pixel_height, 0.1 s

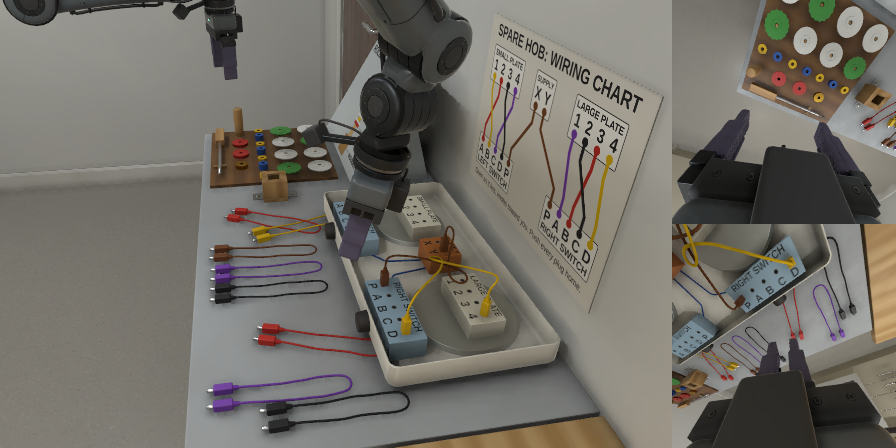R 26 419 606, -23 97 5, -20 0 -98, 17. L -253 374 1255, 0 100 0, 40 0 -91, 94. Base. Camera 589, 1 54 84, 100 -1 0

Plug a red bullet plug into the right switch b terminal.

R316267136504488531500 L224066215
